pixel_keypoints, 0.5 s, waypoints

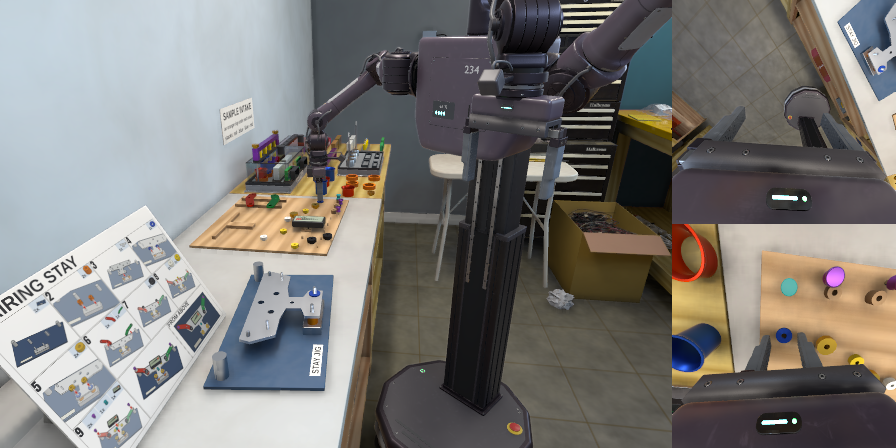R -60 -109 1674, 2 92 39, 4 39 -92, 38. L 248 -64 641, 2 92 39, -67 -28 69, 110. Base. Camera 1441, -2 -92 -39

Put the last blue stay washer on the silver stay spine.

R482416504483458504483466504 L679308500628421500712449500 B500500500
